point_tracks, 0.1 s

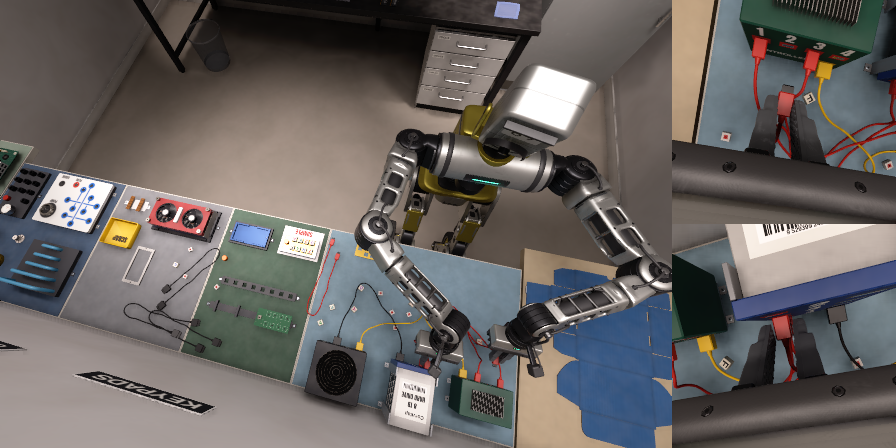R 259 386 866, -7 71 70, -97 -22 13, 19. L 443 366 848, -6 71 70, -97 -21 13, 14. Base. Camera 1935, -5 -34 -94
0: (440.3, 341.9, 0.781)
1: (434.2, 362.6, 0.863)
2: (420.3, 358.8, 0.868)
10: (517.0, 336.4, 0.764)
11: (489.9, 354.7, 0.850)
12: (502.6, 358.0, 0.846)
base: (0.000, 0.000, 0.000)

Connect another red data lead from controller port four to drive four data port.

0: (440.7, 341.7, 0.779)
1: (436.3, 362.9, 0.860)
2: (418.8, 358.1, 0.867)
10: (517.0, 336.4, 0.764)
11: (492.5, 355.3, 0.849)
12: (500.0, 357.3, 0.847)
